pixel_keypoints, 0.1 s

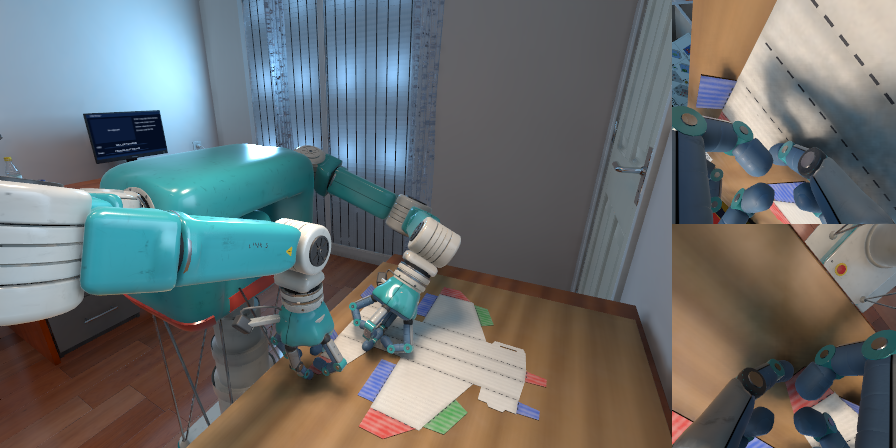R -43 230 537, 4 94 34, 52 -31 80, 5, tips 0 1 123, 19 0 91, 0 19 91, -19 0 91. L 55 211 598, -54 84 -2, 39 27 88, 0, tips 0 -7 119, 19 0 91, 0 -19 91, -19 0 91. Base. Camera 1220, -3 -94 -34

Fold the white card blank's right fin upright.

R468621508468727505478709512t500499501i500500500m500500500r500500500 L567596500533681508528683494t500510506i500500500m500500500r500500500 B500500500
